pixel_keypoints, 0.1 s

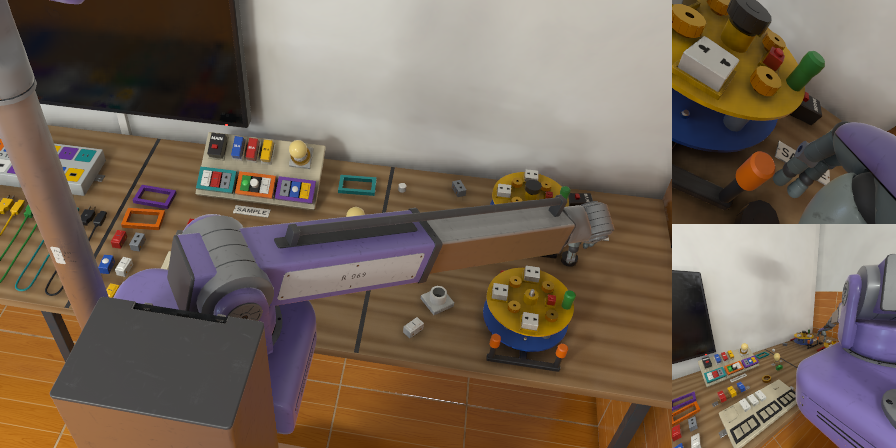R 543 57 1697, 0 69 72, 38 -66 64, 51, tips 15 15 122, 24 81 123, 6 80 123, -8 31 78, -18 33 70. Base. Camera 1312, 0 -69 -72

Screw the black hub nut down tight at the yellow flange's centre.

R746485505730554506736526503t500500500i500497500m500500500r500500499l500500500 B500500500
